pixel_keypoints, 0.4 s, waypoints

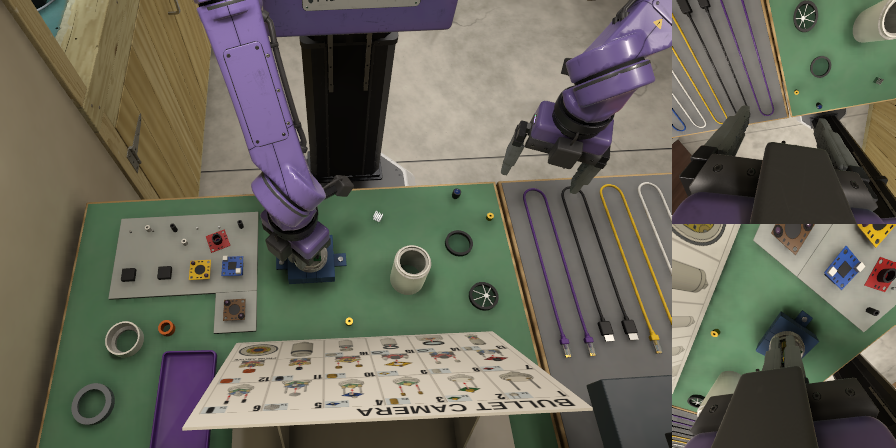R -59 53 798, 0 46 89, -76 -58 30, 8. L 314 -78 743, 0 47 88, -94 -29 16, 94. Base. Camera 796, 0 -46 -89

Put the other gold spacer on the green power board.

R458497501473559498454535504 L737346500 B500500500
